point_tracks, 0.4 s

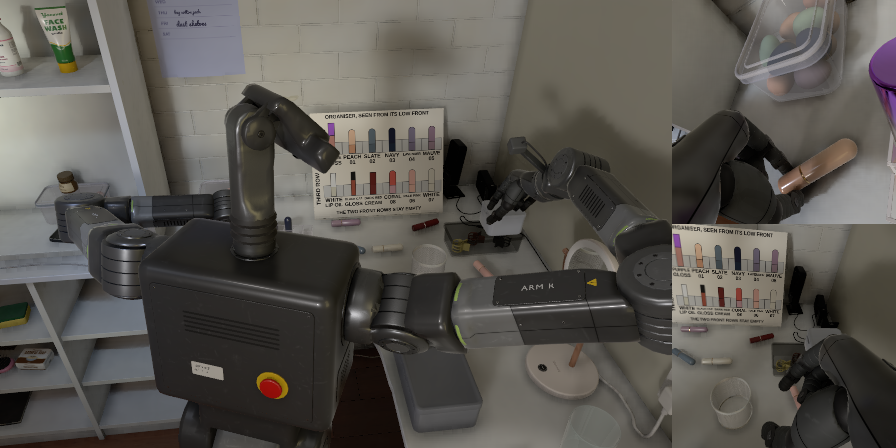R 313 -26 1033, -48 64 61, 26 -56 79, 20, tips 15 22 124, 15 71 125, 6 44 74, -10 40 66, -21 39 60. L -305 71 1364, 0 81 58, 66 44 -61, 7, tips 15 -29 125, 15 -60 126, 7 -44 67, -10 -41 60, -22 -41 54. Base. Camera 862, -1 -82 -58
0: (534.0, 168.3, 0.960)
1: (491.1, 215.8, 1.017)
2: (491.5, 204.9, 1.049)
3: (0.015, 0.022, 0.124)
4: (0.015, 0.071, 0.125)
5: (0.006, 0.044, 0.074)
6: (-0.010, 0.040, 0.066)
7: (-0.021, 0.039, 0.060)
10: (213.4, 212.5, 1.294)
11: (222.3, 252.4, 1.356)
12: (217.0, 247.5, 1.372)
13: (0.015, -0.029, 0.125)
14: (0.015, -0.060, 0.126)
15: (0.007, -0.044, 0.067)
16: (-0.010, -0.041, 0.060)
17: (-0.022, -0.041, 0.054)
base: (0.000, 0.000, 0.000)

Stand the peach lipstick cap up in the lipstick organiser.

0: (533.8, 168.2, 0.960)
1: (491.0, 215.7, 1.017)
2: (491.4, 204.8, 1.049)
3: (0.015, 0.022, 0.125)
10: (213.7, 213.6, 1.292)
11: (222.9, 253.8, 1.353)
12: (217.0, 248.4, 1.371)
13: (0.015, -0.027, 0.125)
14: (0.015, -0.063, 0.127)
16: (-0.010, -0.041, 0.059)
17: (-0.021, -0.040, 0.055)
